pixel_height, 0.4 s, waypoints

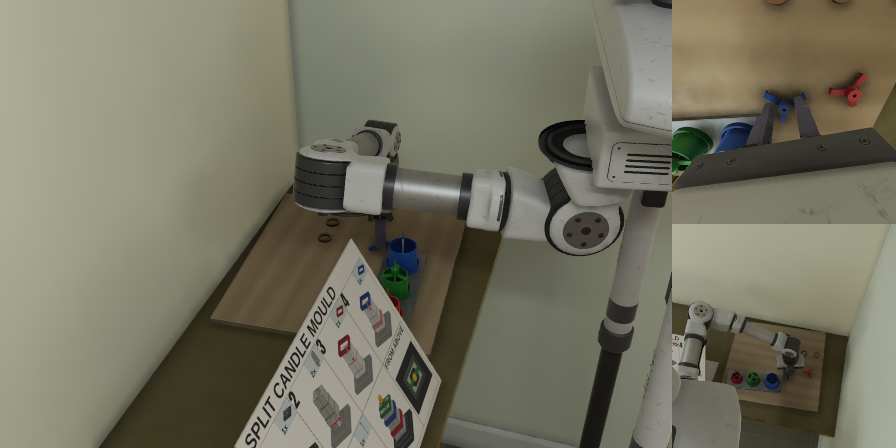R 54 954 1339, 0 100 0, 6 0 100, 30. Base. Camera 988, -2 57 82, 100 4 0

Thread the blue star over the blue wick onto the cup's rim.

R380234037500500499480
